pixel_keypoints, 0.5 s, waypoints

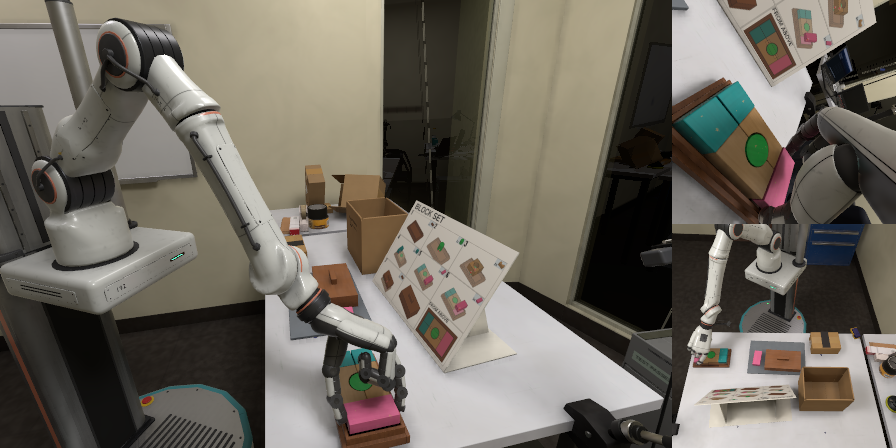R 60 321 582, 12 98 -13, 98 -10 18, 56, tips 21 15 177, 21 120 178, 9 64 89, -14 60 80, -31 59 72. Camera 1295, -4 -94 -34

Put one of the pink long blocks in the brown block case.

R524668502511778501554765503t500499500i500501500m500500500r499500500l501500500
